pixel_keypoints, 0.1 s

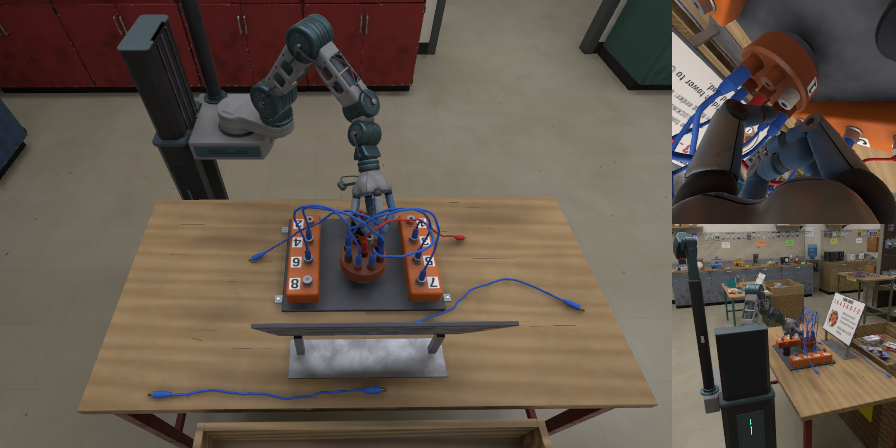R 113 13 1051, 13 99 4, 97 -14 18, 25, tips 0 -26 157, -15 0 130, 0 18 158, 23 0 97. Base. Camera 990, 0 -62 -78

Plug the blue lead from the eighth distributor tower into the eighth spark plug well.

R531426512531492513543489512t500500500i498500498m500501499r501500502 B500500500
